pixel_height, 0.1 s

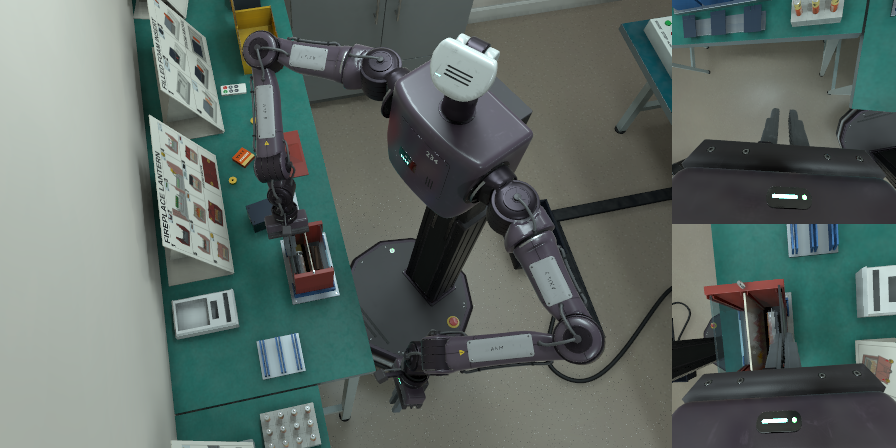R -91 1611 730, 9 92 -39, -98 0 -22, 2. L 181 1592 308, -22 92 -33, -18 29 94, 13. Base. Camera 1748, 2 89 45, 100 -2 0

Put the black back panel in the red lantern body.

R290251127500500500498 L395403156 B500500500
